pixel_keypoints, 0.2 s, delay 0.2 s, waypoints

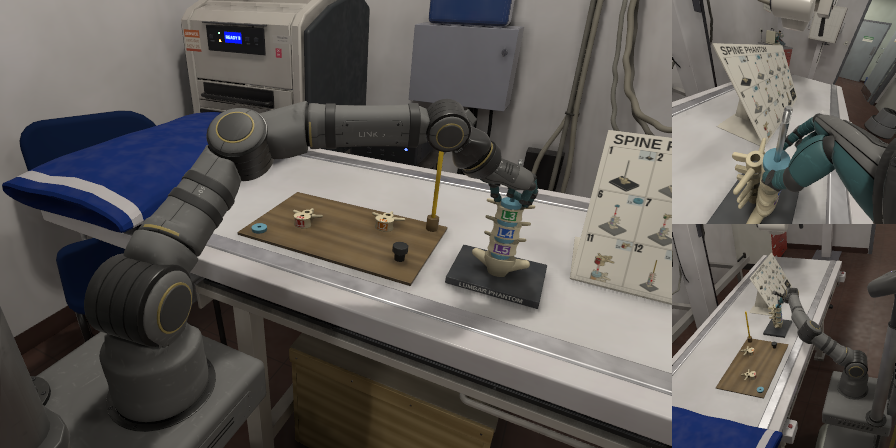R 314 -42 804, 25 50 83, 88 23 -41, 22, tips 13 15 105, 13 62 106, 6 37 52. Base. Camera 515, 1 -88 -47

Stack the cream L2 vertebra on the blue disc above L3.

R679401500657457505692468495t500487500i500514500m500499506 B500499500
